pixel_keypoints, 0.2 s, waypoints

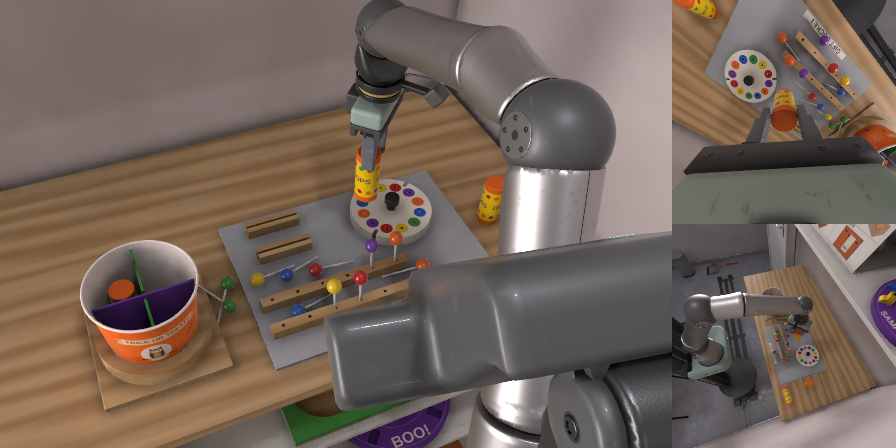R 59 -111 1056, -2 67 74, -37 68 -63, 38. Camera 944, 3 -67 -74

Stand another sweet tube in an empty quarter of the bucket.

R508319478511396479498428481
